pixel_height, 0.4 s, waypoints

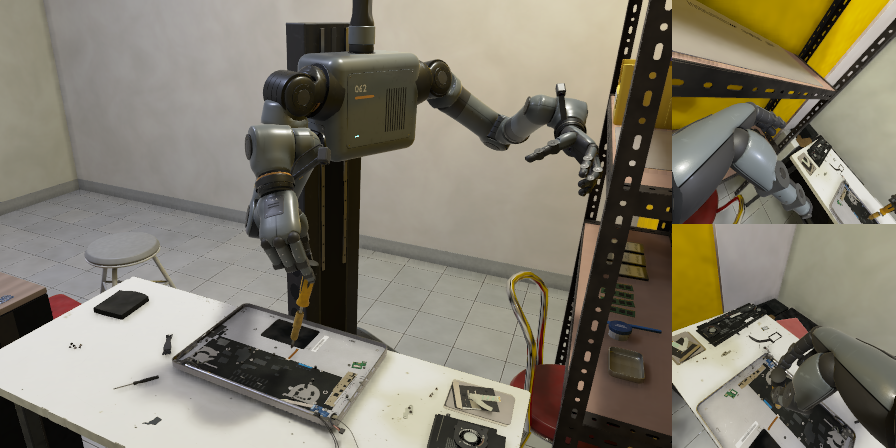R -47 395 754, 32 95 1, -12 5 -99, 8, tips 16 28 123, 25 61 125, 6 45 64, -14 42 56. L 449 287 1006, -76 38 -52, -60 -12 79, 96, tips 17 13 122, 29 -106 124, 6 -107 125, -18 -107 121. Camera 582, 0 38 92, 100 -1 0

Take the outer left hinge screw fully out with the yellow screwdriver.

R348279189501519472492t502508498i499492497m500500500r500500500 L556166295
